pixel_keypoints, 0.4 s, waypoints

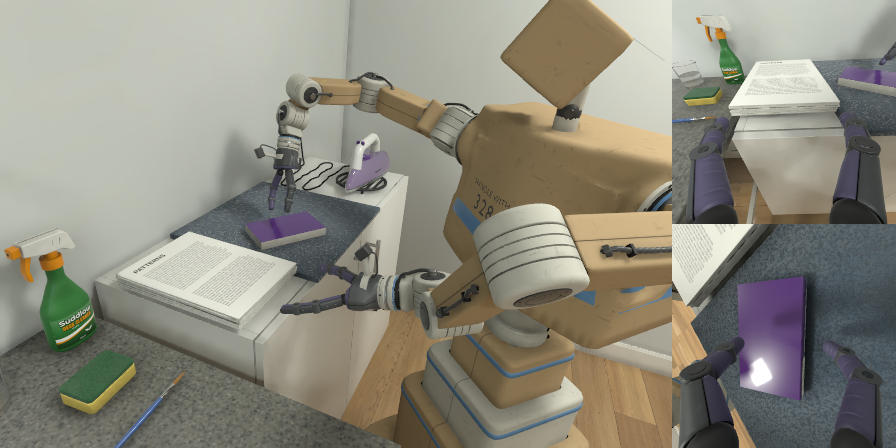R -148 -48 1089, -15 99 1, -49 -8 87, 94, tips 0 -55 146, 0 55 146. L -52 118 781, -90 1 45, 41 -39 82, 126, tips 0 75 146, 0 -74 147. Camera 533, 5 -89 -45

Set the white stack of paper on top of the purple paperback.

R434394459429463462417462444t500513500i500486500 L531599500488564500452625500
